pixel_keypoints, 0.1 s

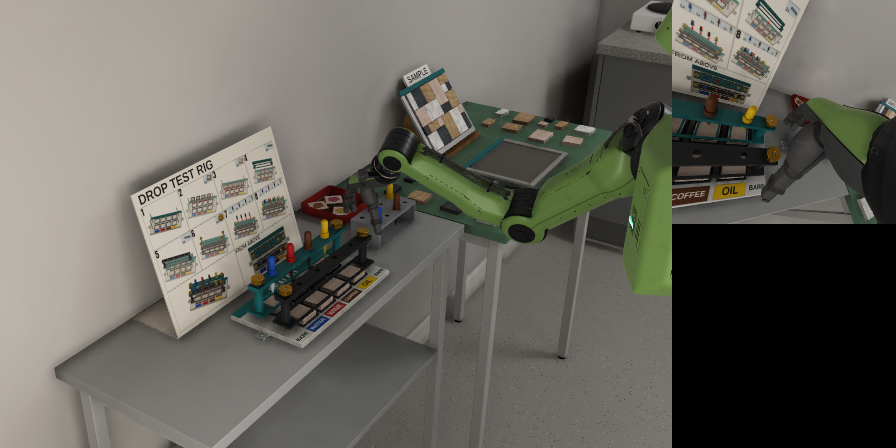R 59 -13 1819, 0 88 47, -49 -41 77, 96, tips 15 -13 123, 23 105 124, 6 103 125, -10 40 66. Base. Camera 972, 0 -88 -47

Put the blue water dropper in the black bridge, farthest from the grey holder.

R527414500t500500500i501500501m500503499r500500500 B500500500
